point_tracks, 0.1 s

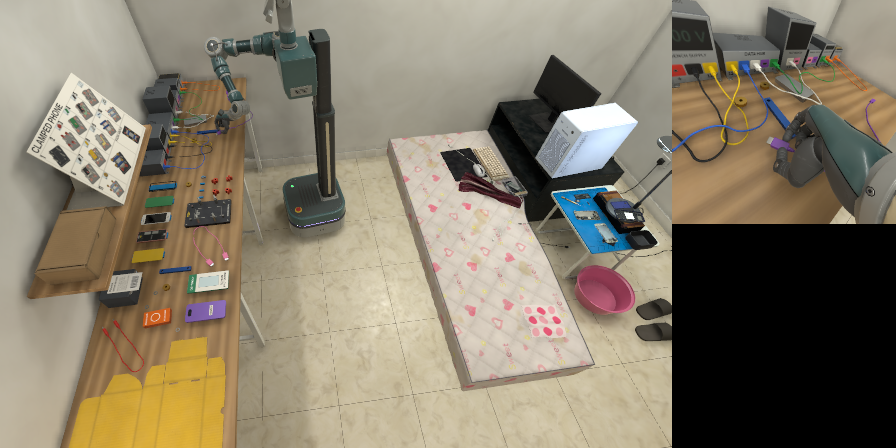R -627 -498 1972, -32 74 59, -72 -60 36, 4, tips 18 34 108, 18 60 109, 6 45 63, -11 44 55, -22 42 50. Base. Camera 1305, -1 -60 -80
0: (222.6, 110.9, 1.901)
1: (220.9, 132.4, 1.968)
2: (218.3, 130.2, 1.976)
3: (0.018, 0.034, 0.108)
4: (0.018, 0.060, 0.109)
5: (0.006, 0.045, 0.063)
6: (-0.011, 0.044, 0.055)
7: (-0.022, 0.042, 0.050)
base: (0.000, 0.000, 0.000)

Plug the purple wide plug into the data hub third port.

0: (225.5, 115.4, 1.920)
1: (223.6, 136.5, 1.986)
2: (221.4, 134.7, 1.993)
3: (0.019, 0.044, 0.101)
4: (0.020, 0.050, 0.103)
5: (0.006, 0.045, 0.062)
7: (-0.022, 0.043, 0.050)
